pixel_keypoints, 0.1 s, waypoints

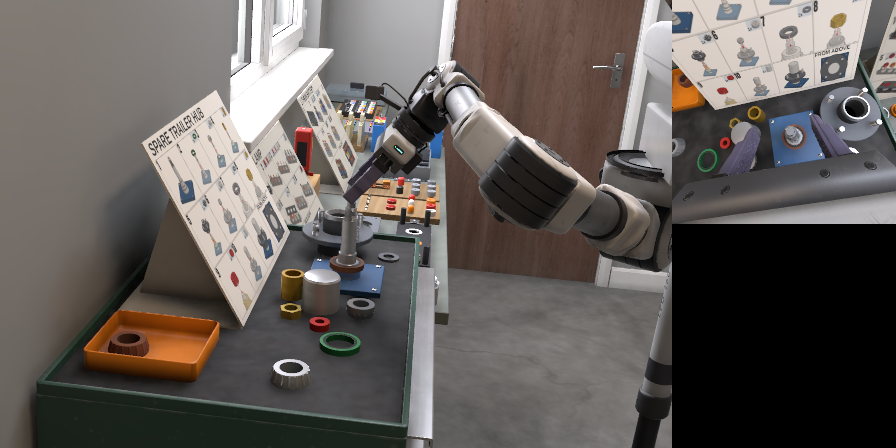R 30 -58 1407, -67 68 30, 10 -32 94, 71. Base. Camera 567, 7 -94 -33

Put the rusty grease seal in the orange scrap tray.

R563425520511515520517488519 B500500500
